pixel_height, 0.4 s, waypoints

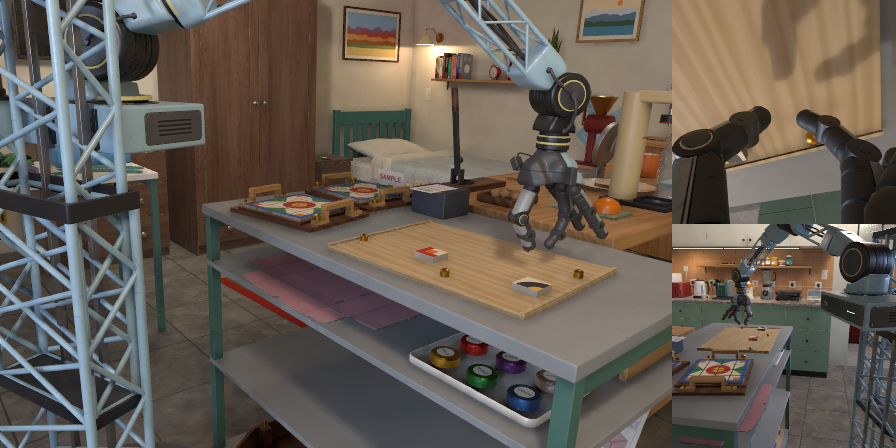R 411 301 1053, 0 100 0, 94 0 35, 27, tips 0 -26 176, 30 124 157, 0 24 178, -30 124 157. Camera 373, 1 26 97, 100 -3 0

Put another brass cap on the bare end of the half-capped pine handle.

R580253056500482499501t500500500i500500500m500500500r500500501
